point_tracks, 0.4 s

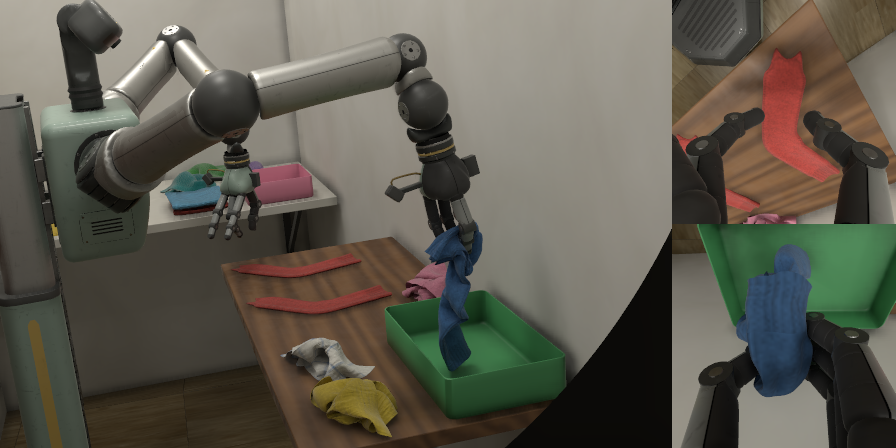R 203 32 1470, 30 92 24, -26 -17 95, 4, tips 0 -9 143, 23 7 145, 0 13 146, -23 7 145. L -211 7 2148, 10 96 27, 47 -28 83, 36, tips 0 28 145, 23 -102 129, 0 -26 147, -23 -103 129. Base. Camera 686, -9 -96 -27
0: (441.9, 172.4, 1.441)
1: (465.0, 244.2, 1.459)
2: (459.1, 241.4, 1.481)
3: (0.000, -0.009, 0.143)
4: (0.023, 0.007, 0.145)
5: (0.000, 0.013, 0.146)
6: (-0.023, 0.007, 0.145)
10: (238.0, 176.2, 2.116)
11: (251.1, 222.7, 2.172)
12: (237.8, 229.6, 2.125)
13: (0.000, 0.028, 0.145)
14: (0.023, -0.102, 0.129)
15: (0.000, -0.026, 0.147)
16: (-0.023, -0.103, 0.129)
base: (0.000, 0.000, 0.000)

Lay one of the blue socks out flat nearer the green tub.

0: (435.3, 153.5, 1.441)
1: (460.3, 224.1, 1.463)
2: (455.3, 221.9, 1.482)
3: (0.000, -0.007, 0.142)
4: (0.023, 0.006, 0.145)
5: (0.000, 0.009, 0.145)
10: (238.0, 176.2, 2.116)
11: (251.1, 222.8, 2.172)
12: (237.8, 229.6, 2.125)
13: (0.000, 0.027, 0.145)
16: (-0.023, -0.102, 0.130)
